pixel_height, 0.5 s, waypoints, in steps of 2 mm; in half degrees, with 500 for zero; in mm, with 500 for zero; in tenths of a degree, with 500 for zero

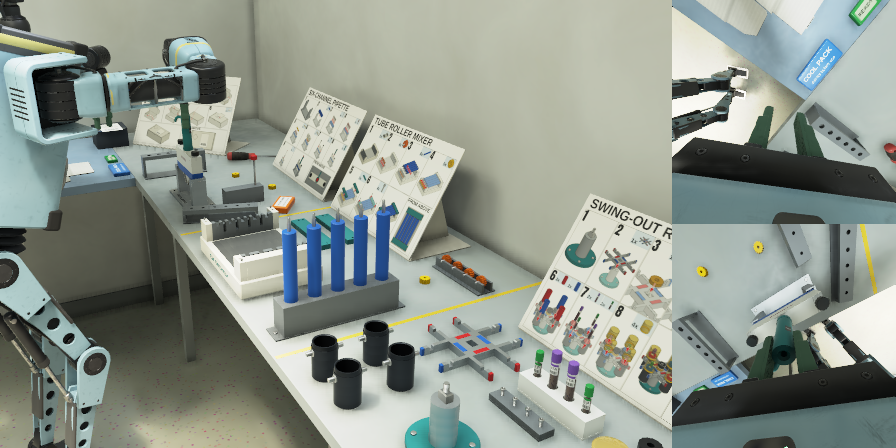R -441 468 1927, 1 100 1, 18 0 -98, 26. L -748 514 2108, -1 100 0, 65 1 76, 30. Base. Camera 1508, 0 38 93, 100 0 0

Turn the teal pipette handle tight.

R185122520501592500474 L102123497 B500500500
